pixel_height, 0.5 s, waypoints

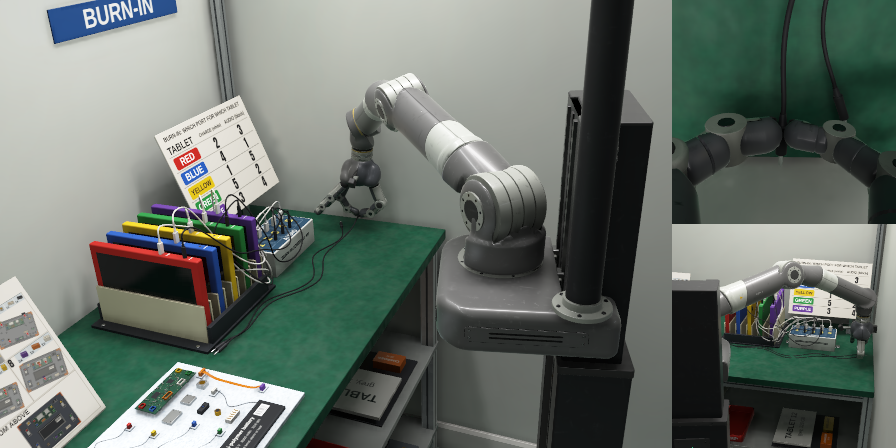R 19 809 1836, -9 99 5, -93 -10 35, 1, tips 0 -14 158, 30 114 166, 0 10 160, -30 111 168. Base. Camera 854, -2 41 91, 100 6 0

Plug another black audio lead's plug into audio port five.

R374196127502507502499t500511493i500494504m500483490r500503498 B500500500
